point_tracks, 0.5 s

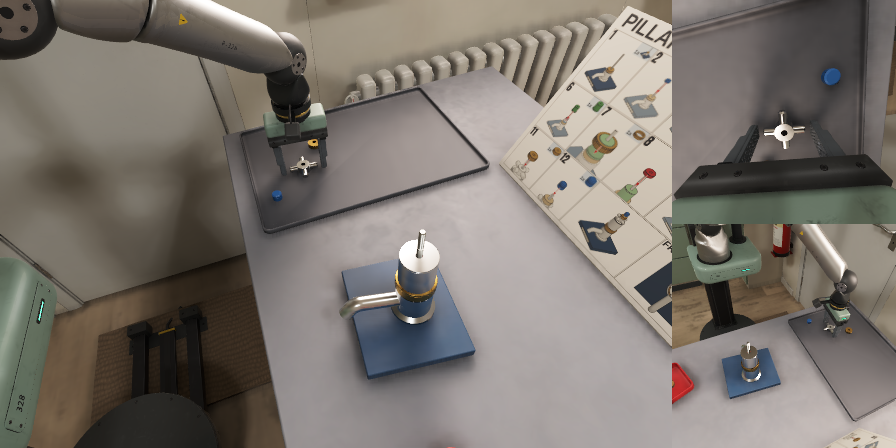R -67 -123 780, 8 64 76, -98 20 -6, 73. Base. Camera 530, -9 -64 -76
0: (292.5, 113.0, 0.689)
1: (324.4, 159.1, 0.783)
2: (280.1, 167.6, 0.777)
base: (0.000, 0.000, 0.000)

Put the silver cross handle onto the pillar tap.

0: (292.4, 113.1, 0.689)
1: (318.7, 160.1, 0.782)
2: (286.6, 166.4, 0.779)
